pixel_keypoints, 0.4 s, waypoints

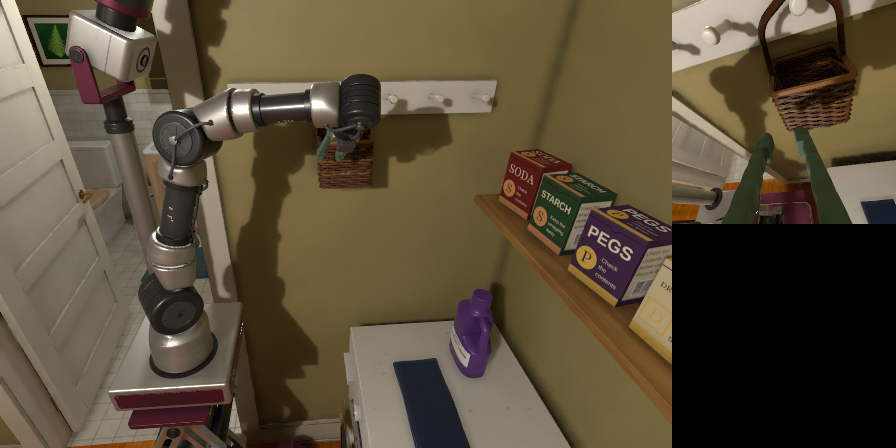R -13 -169 913, -22 17 96, 98 1 22, 29. Camera 1048, 0 -86 -51

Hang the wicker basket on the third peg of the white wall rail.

done
